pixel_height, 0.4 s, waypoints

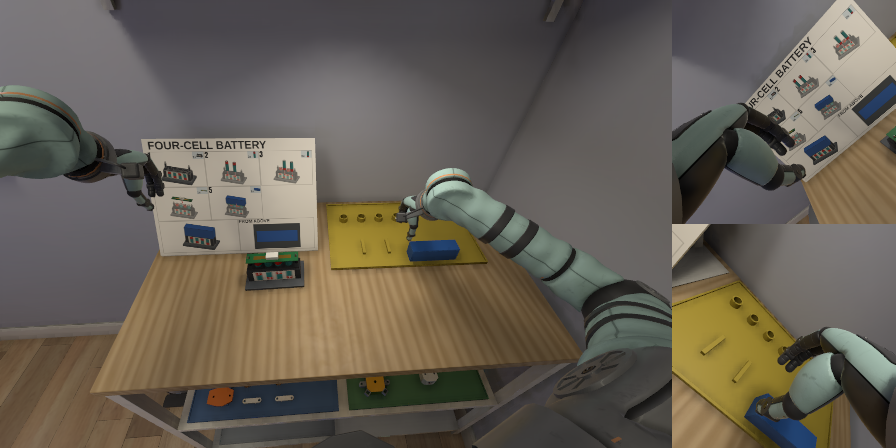R 184 476 487, -1 100 0, -9 0 100, 45, tips 12 10 105, 17 68 105, 3 68 105. L -306 317 383, 1 100 5, 10 5 -99, 22, tips 12 -22 104, 18 -57 105, 3 -57 106. Base. Head -26 40. Camera 609, 2 69 72, 100 -3 0

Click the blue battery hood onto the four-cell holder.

R438229112502500501499t500500500i500500500m501500501 L151197292500500500501t500500500m500500500 B500500500 E501500
